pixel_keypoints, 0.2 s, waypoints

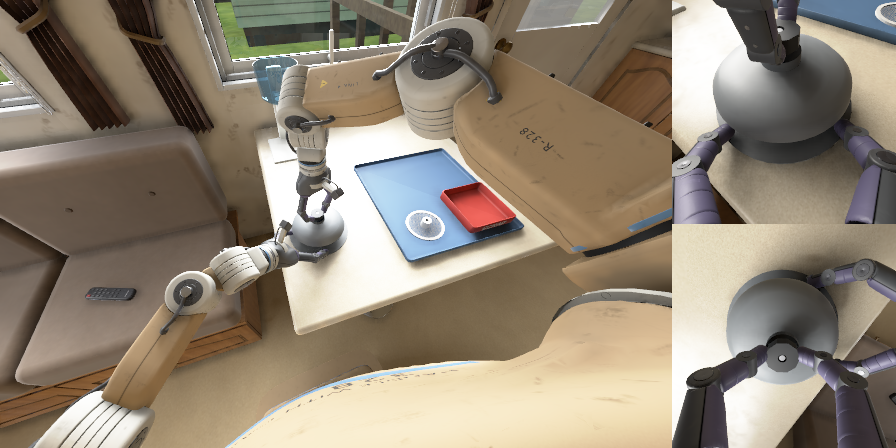R -50 -27 610, 0 63 78, -74 52 -43, 24, tips 0 -22 144, 0 18 146. L -82 50 631, 44 -14 89, 84 43 -34, 102, tips 0 60 146, 0 -59 146. Base. Head -22 51. Camera 1280, 0 -63 -78

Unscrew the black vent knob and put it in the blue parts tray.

R477430499483477498478489501t500537479i500447459 L442546513489545510451514514t500500500i500499500
